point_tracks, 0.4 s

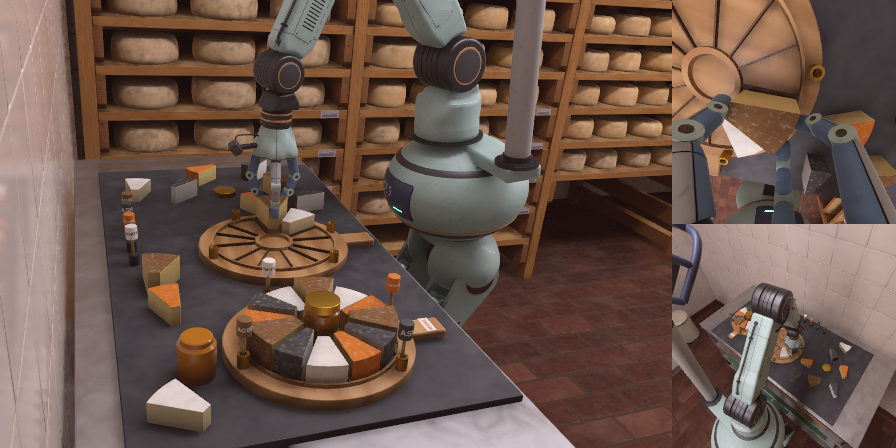R -127 -52 1322, -8 92 39, -14 -40 91, 58, tips 0 -71 148, 19 9 148, -18 9 147. Base. Camera 1359, 8 -92 -39
0: (274.5, 139.1, 1.275)
1: (272.7, 204.2, 1.287)
2: (270.7, 190.0, 1.358)
3: (0.000, -0.071, 0.148)
4: (0.019, 0.009, 0.148)
5: (-0.018, 0.009, 0.147)
base: (0.000, 0.000, 0.000)

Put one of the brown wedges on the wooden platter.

0: (274.5, 145.0, 1.280)
1: (272.5, 208.5, 1.298)
2: (270.9, 196.7, 1.355)
3: (0.000, -0.062, 0.150)
4: (0.016, 0.002, 0.145)
5: (-0.015, 0.003, 0.145)
